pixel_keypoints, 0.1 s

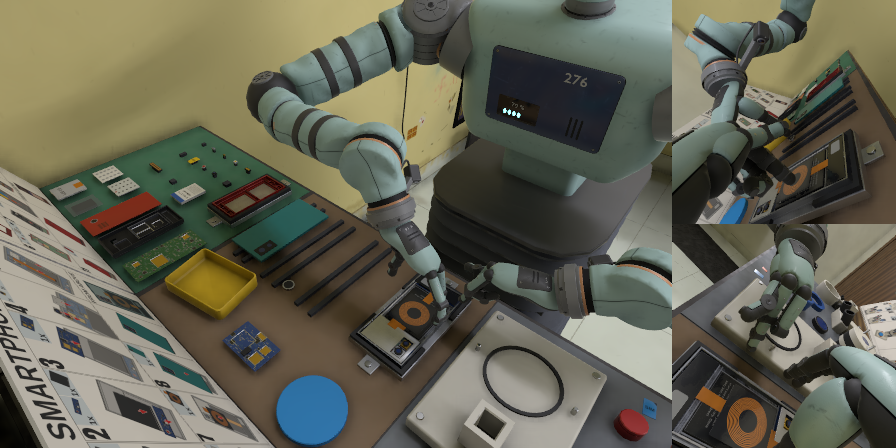R 113 97 620, 0 76 65, 57 53 -62, 81, tips 13 -10 103, 18 88 104, 3 90 105. L 198 111 619, -41 56 72, 85 53 7, 0, tips 41 -74 76, 12 -55 108, 5 -37 63. Base. Camera 537, 1 -77 -64

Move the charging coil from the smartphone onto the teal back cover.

R591507498556570498604636497t500500500i500501500m500499500 L700552500t486537491i496506498m500500500 B500500500
